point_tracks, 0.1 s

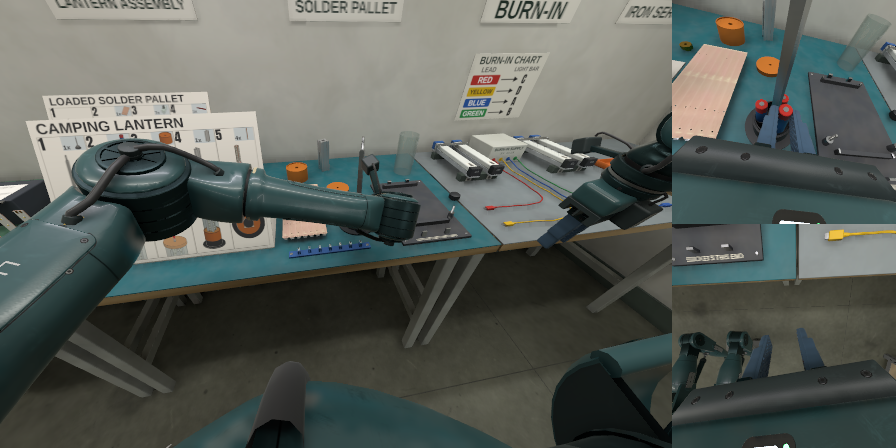R 397 24 404, -7 65 76, 94 -21 27, 36. L 70 -49 533, -8 -18 98, 100 -5 7, 17. Base. Camera 1169, 0 -77 -64
0: (625.9, 184.4, 0.313)
1: (544.9, 239.8, 0.396)
2: (565.7, 232.7, 0.411)
10: (378.1, 208.6, 0.416)
11: (372.1, 202.1, 0.535)
12: (356.8, 202.8, 0.532)
base: (0.000, 0.000, 0.000)

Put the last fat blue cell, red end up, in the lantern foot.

0: (625.8, 184.2, 0.313)
1: (544.8, 239.6, 0.396)
2: (565.6, 232.6, 0.411)
10: (377.2, 214.2, 0.424)
11: (370.6, 206.6, 0.542)
12: (357.5, 207.3, 0.540)
